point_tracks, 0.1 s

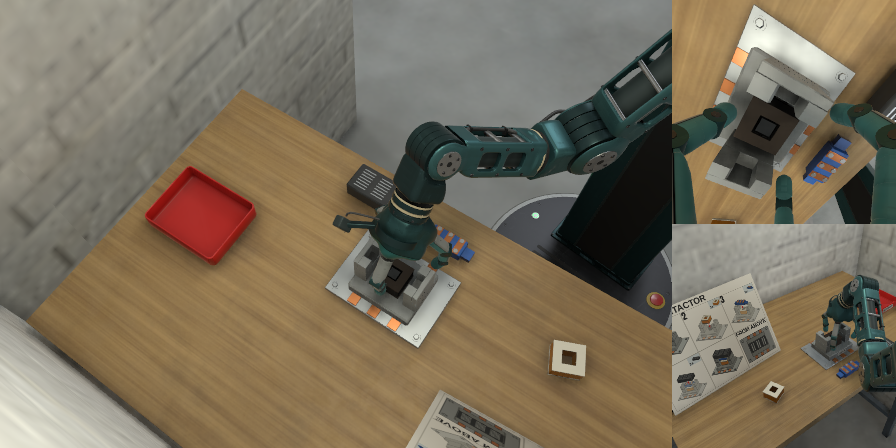R 105 59 1057, 5 45 89, 57 -74 34, 100, tips 0 -59 153, 50 29 152, -50 29 153. Base. Camera 1047, -5 -45 -89
0: (402.7, 226.1, 0.950)
1: (379.3, 287.3, 1.036)
2: (418.8, 231.6, 1.077)
3: (0.000, -0.059, 0.153)
4: (0.050, 0.029, 0.152)
5: (-0.050, 0.029, 0.153)
base: (0.000, 0.000, 0.000)

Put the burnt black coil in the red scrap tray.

0: (403.0, 231.0, 0.965)
1: (379.7, 291.0, 1.051)
2: (418.7, 235.8, 1.093)
